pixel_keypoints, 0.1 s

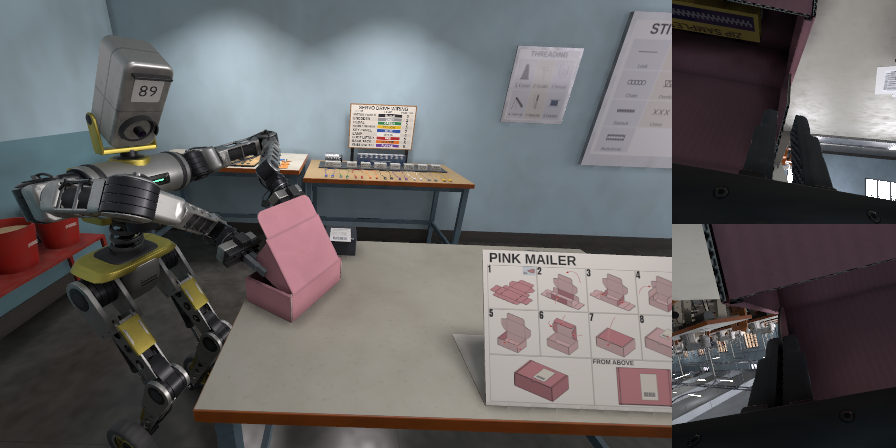R -189 121 790, 77 55 -31, 54 -31 78, 2. L -101 -9 965, 59 80 -10, 56 -32 76, 14. Base. Camera 541, 4 -92 -39

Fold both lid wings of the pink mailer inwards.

R398528501426569505430565497 L450436509472479503463484510 B500500500
